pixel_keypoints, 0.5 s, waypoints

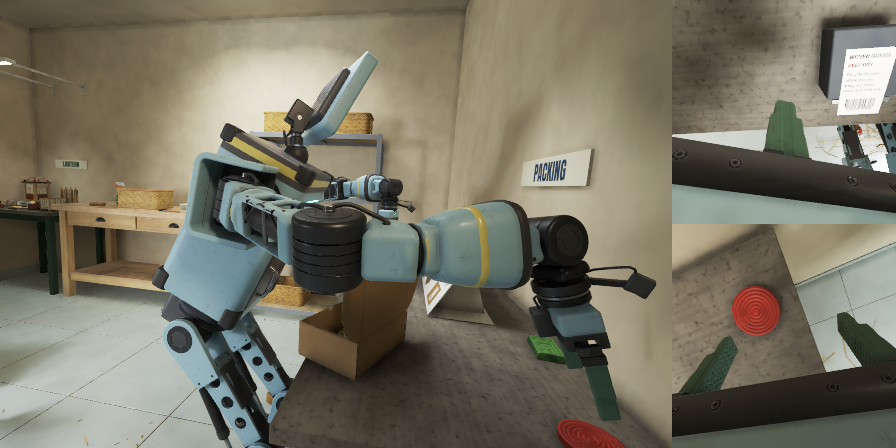R 357 223 451, 28 96 1, -34 11 -93, 110. L 203 64 1263, -5 99 12, -46 8 -88, 0. Base. Camera 391, 5 -99 -12

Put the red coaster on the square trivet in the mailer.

R738657590743732581779813604 B500500500
